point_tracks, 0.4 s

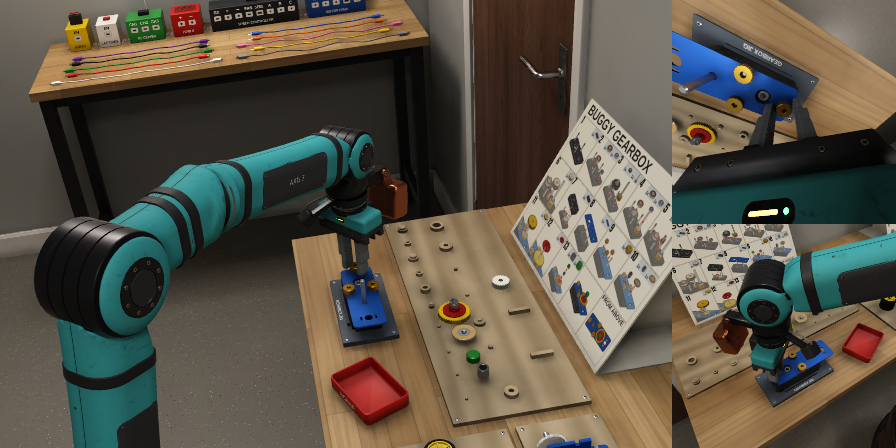R 34 72 1516, 10 84 53, -72 -31 62, 26. Camera 928, -10 -84 -53
0: (347.9, 205.8, 1.452)
1: (363.5, 267.4, 1.502)
2: (344.7, 258.8, 1.530)

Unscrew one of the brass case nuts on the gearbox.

0: (347.9, 206.0, 1.453)
1: (351.8, 270.7, 1.498)
2: (356.1, 255.9, 1.535)
